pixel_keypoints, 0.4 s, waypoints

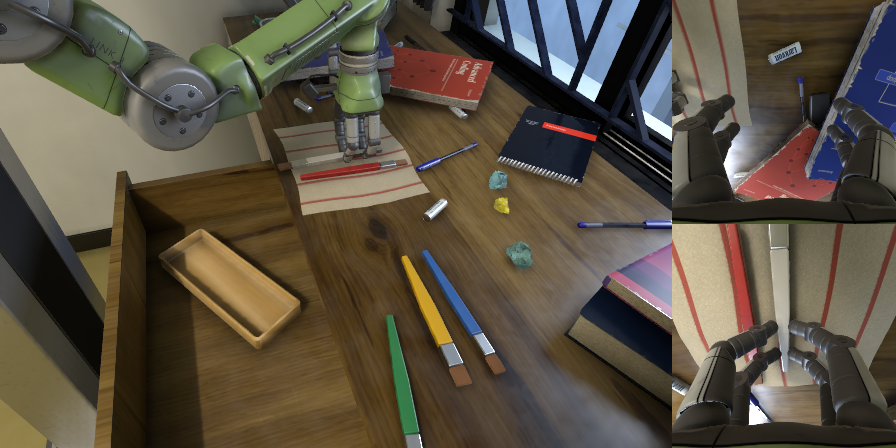R 34 -132 770, 0 72 69, -27 -67 69, 10, tips 18 -13 146, 18 13 146, -18 12 146, -18 -11 147. L -4 -315 861, 0 72 69, -27 -67 70, 110, tips 18 63 147, 18 -63 147, -18 -63 147, -18 63 147. Base. Camera 1256, 0 -72 -69

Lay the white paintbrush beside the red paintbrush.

R520289496521393494514378500t500496500i500503500m500503500r500497500 L496163500489240502506283498t500500500i500500500m500500500r500500500 B500500500
